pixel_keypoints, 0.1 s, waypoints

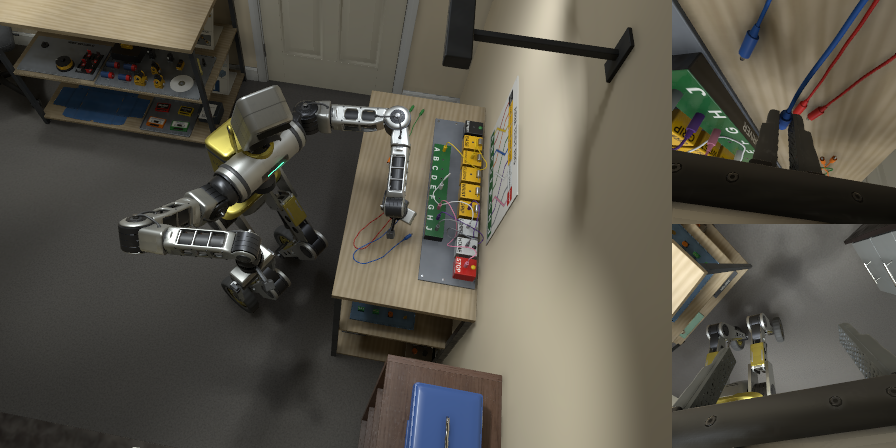R -218 157 1400, -3 49 87, -64 66 -39, 110. L 234 -34 1820, 24 9 97, -85 -47 25, 12. Base. Camera 1634, 3 -49 -87

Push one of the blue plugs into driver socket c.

R415556500 L571458493568469493572472495 B500500500
